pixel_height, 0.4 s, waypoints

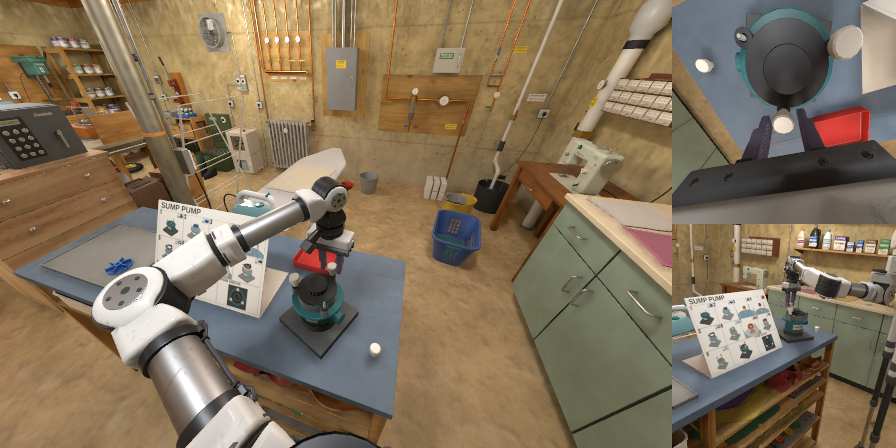R -12 453 440, 1 100 0, -93 1 38, 35. Base. Camera 626, 0 57 82, 100 0 0

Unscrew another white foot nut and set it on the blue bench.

R330265174500487500483 B500500500
